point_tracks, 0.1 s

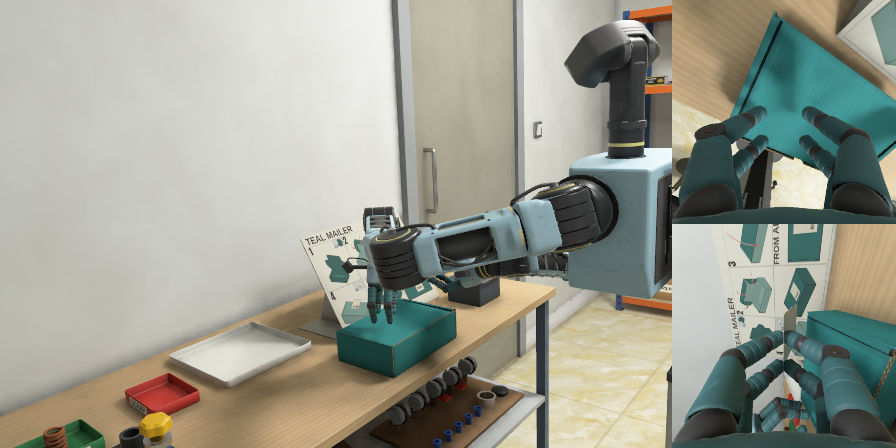R 253 128 1460, -67 20 71, 29 96 1, 0, tips 18 -6 131, 19 6 131, -19 6 130, -19 -6 130. L 111 208 1351, 6 97 25, 22 -26 94, 36, tips 19 26 131, 19 -25 131, -19 -26 131, -19 26 131. Base. Camera 607, -7 -98 -20
0: (475.1, 266.7, 1.375)
1: (433.8, 269.9, 1.460)
2: (436.1, 277.5, 1.460)
3: (0.018, -0.006, 0.131)
4: (0.019, 0.006, 0.131)
5: (-0.019, 0.006, 0.130)
6: (-0.019, -0.006, 0.130)
10: (380.4, 263.1, 1.321)
11: (384.3, 307.1, 1.377)
12: (380.8, 316.6, 1.325)
13: (0.019, 0.026, 0.131)
14: (0.019, -0.025, 0.131)
15: (-0.019, -0.026, 0.131)
16: (-0.019, 0.026, 0.131)
base: (0.000, 0.000, 0.000)

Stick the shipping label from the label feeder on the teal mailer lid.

0: (454.0, 270.3, 1.332)
1: (413.9, 278.9, 1.416)
2: (417.0, 286.5, 1.415)
3: (0.018, 0.000, 0.128)
4: (0.019, -0.004, 0.126)
5: (-0.019, -0.003, 0.126)
6: (-0.019, 0.001, 0.127)
10: (371.5, 262.8, 1.320)
11: (378.7, 307.5, 1.372)
12: (369.9, 316.5, 1.323)
14: (0.019, -0.026, 0.131)
